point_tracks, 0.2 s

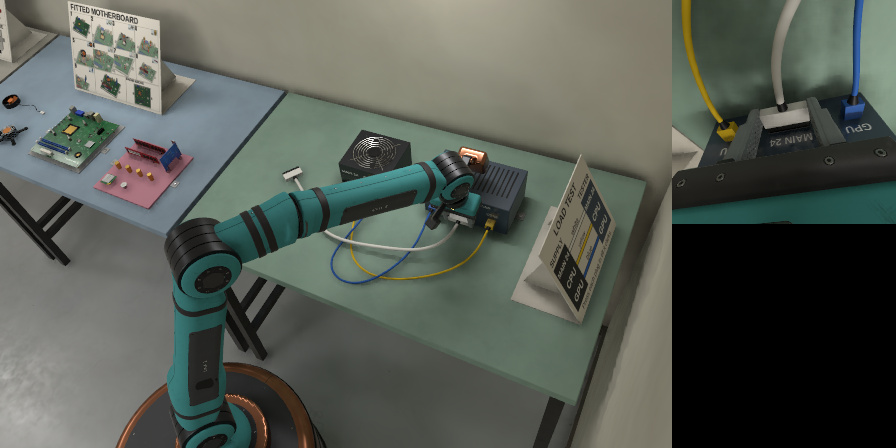R 306 -14 1469, 27 41 87, -86 -30 41, 53. Base. Camera 1227, -15 -61 -78
0: (453.4, 195.9, 1.364)
1: (472.1, 221.8, 1.454)
2: (444.2, 213.3, 1.484)
base: (0.000, 0.000, 0.000)

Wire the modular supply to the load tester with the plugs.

0: (455.0, 192.7, 1.369)
1: (471.7, 218.1, 1.461)
2: (447.6, 210.8, 1.487)
